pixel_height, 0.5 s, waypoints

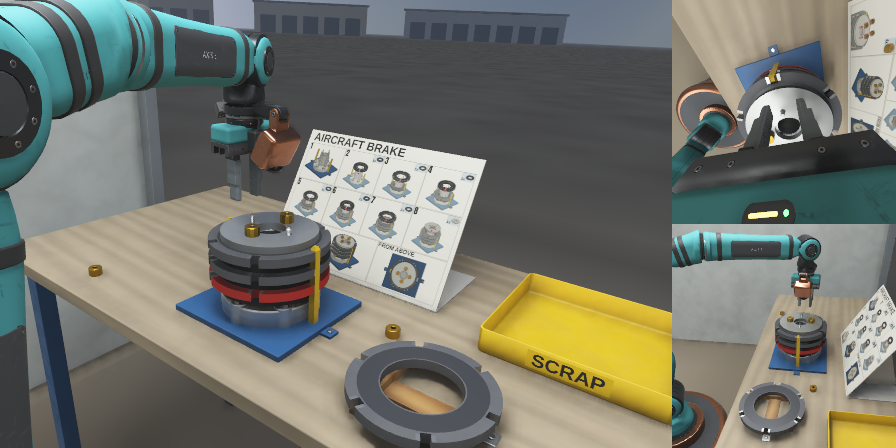R -150 273 882, -1 100 0, 64 0 77, 34. Camera 482, 1 35 94, 100 -4 0

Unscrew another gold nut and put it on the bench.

R286209181500538499500
